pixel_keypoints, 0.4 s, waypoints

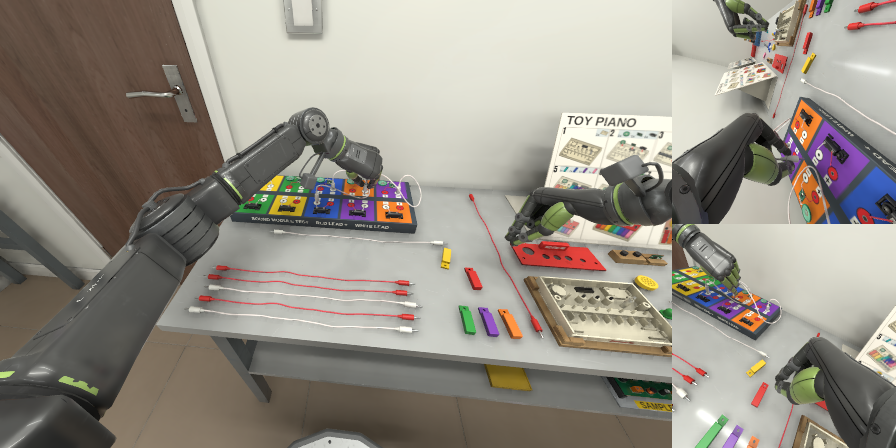R 330 24 467, -37 70 61, -4 -67 74, 0, tips 13 40 124, 18 50 125, 6 44 68, -10 41 61, -21 40 55. L 79 -102 649, 19 28 94, -96 -17 24, 1, tips 13 -34 125, 17 -54 126, 7 -45 64, -10 -43 57, -22 -41 52. Base. Head 6 42. Camera 466, 0 -74 -67

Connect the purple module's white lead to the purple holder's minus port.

R738441497679523498673512498t501502499i500500499m500500503r500500502l501499502 L524417530527449523531450526t502490497i501510496m500500500r501501500l501501501 B500500500
